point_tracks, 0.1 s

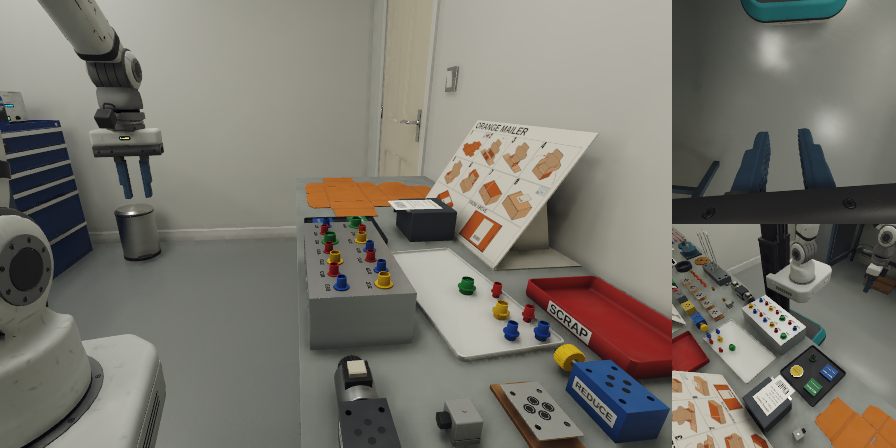R -397 -65 679, -1 94 33, -95 10 -30, 24. Base. Camera 1114, 1 -94 -34
0: (125.4, 128.7, 0.639)
1: (149.6, 189.9, 0.686)
2: (124.8, 191.4, 0.673)
base: (0.000, 0.000, 0.000)

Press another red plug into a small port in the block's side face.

0: (125.3, 128.6, 0.639)
1: (149.5, 189.8, 0.686)
2: (124.7, 191.4, 0.673)
base: (-0.053, 0.001, -0.036)
